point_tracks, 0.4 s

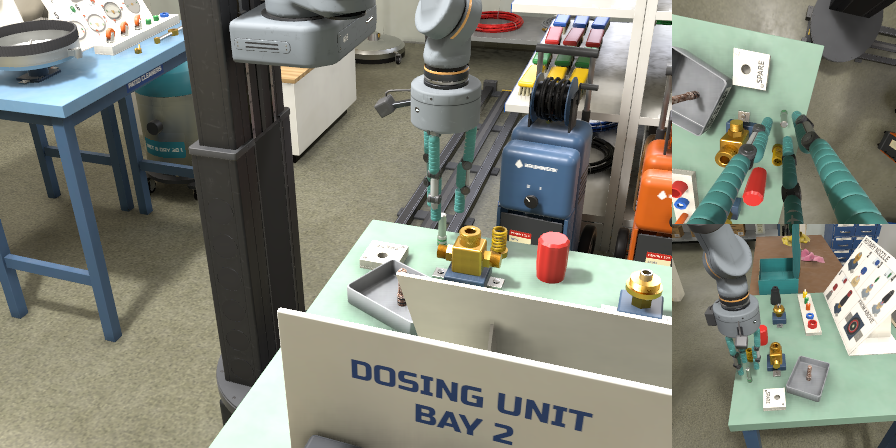R 166 -31 1201, 4 87 50, -51 -41 76, 36. Camera 654, -5 -87 -50
0: (443.7, 131.7, 1.141)
1: (453.0, 210.5, 1.180)
2: (430.8, 196.3, 1.222)

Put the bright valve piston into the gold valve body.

0: (442.6, 150.1, 1.156)
1: (450.3, 226.0, 1.197)
2: (432.2, 214.2, 1.233)
